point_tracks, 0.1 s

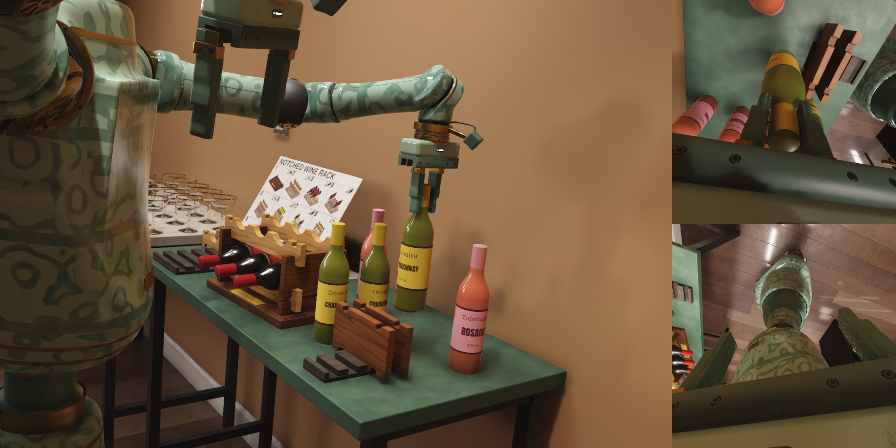R -97 -104 679, -19 93 31, -41 21 -89, 110. L 160 -33 1261, -10 98 19, -78 4 -63, 29. Base. Camera 495, 9 -98 -20
0: (256.3, -7.3, 0.641)
1: (269.9, 113.7, 0.736)
2: (198.5, 123.5, 0.621)
10: (430.3, 139.9, 1.238)
11: (412.5, 205.4, 1.245)
12: (431.0, 204.8, 1.276)
base: (0.000, 0.000, 0.000)

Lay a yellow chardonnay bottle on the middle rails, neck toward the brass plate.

0: (255.6, -7.4, 0.641)
1: (269.3, 113.6, 0.736)
2: (197.8, 123.5, 0.621)
10: (430.3, 135.2, 1.236)
11: (418.3, 200.7, 1.252)
12: (425.9, 200.4, 1.265)
